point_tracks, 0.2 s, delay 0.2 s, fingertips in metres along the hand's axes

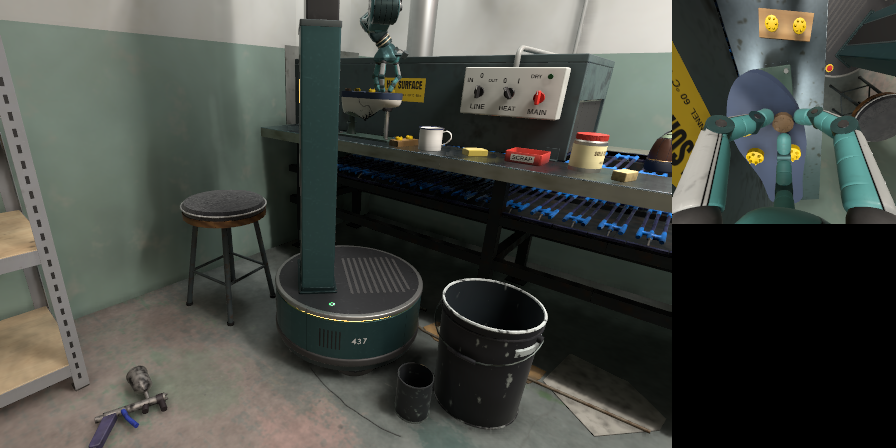R 190 -532 1495, -3 93 36, -98 3 -18, 29, tips 0 -23 152, 19 11 152, -20 11 152. Base. Camera 910, 3 -93 -35
0: (385.7, 54.2, 1.453)
1: (389.2, 87.7, 1.500)
2: (377.3, 87.4, 1.491)
3 thumb: (0.000, -0.023, 0.152)
4 index: (0.019, 0.011, 0.152)
5 middle: (-0.020, 0.011, 0.152)
base: (0.000, 0.000, 0.000)

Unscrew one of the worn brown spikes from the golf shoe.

0: (385.7, 54.5, 1.454)
1: (388.6, 88.0, 1.486)
2: (378.2, 87.6, 1.506)
3 thumb: (0.000, -0.020, 0.152)
4 index: (0.017, 0.009, 0.152)
5 middle: (-0.017, 0.009, 0.152)
